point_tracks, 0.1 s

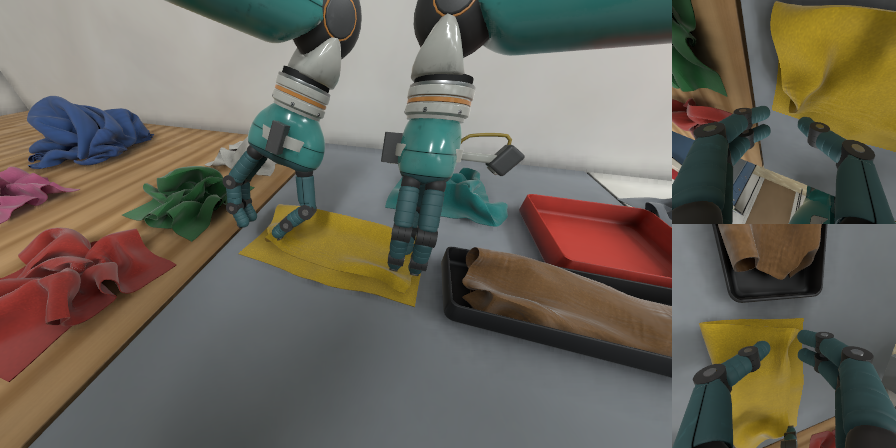R 85 33 291, -9 93 35, -28 31 -91, 30, tips 0 -24 145, 12 23 147, -12 23 146. L -99 -4 328, -37 84 39, 91 41 -2, 30, tips 0 24 145, 12 -23 146, -12 -23 146. Base. Head 0 38. Camera 248, 0 -79 -62
0: (427.3, 147.2, 0.249)
1: (405.7, 242.7, 0.313)
2: (405.0, 259.9, 0.268)
3: (0.000, -0.024, 0.145)
4: (0.012, 0.023, 0.147)
5: (-0.012, 0.023, 0.146)
10: (289.1, 133.7, 0.281)
11: (279.3, 227.9, 0.328)
12: (246.3, 212.8, 0.329)
13: (0.000, 0.024, 0.145)
14: (0.012, -0.023, 0.146)
15: (-0.012, -0.023, 0.146)
base: (0.000, 0.000, 0.000)
head: (0.001, 0.663)

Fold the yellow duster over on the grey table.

0: (427.1, 147.4, 0.248)
1: (405.4, 242.7, 0.314)
2: (404.6, 260.6, 0.267)
3: (0.000, -0.025, 0.145)
4: (0.012, 0.024, 0.147)
10: (288.4, 132.6, 0.281)
11: (279.9, 227.4, 0.327)
12: (245.7, 212.2, 0.328)
13: (0.000, 0.025, 0.145)
14: (0.012, -0.024, 0.146)
15: (-0.012, -0.024, 0.146)
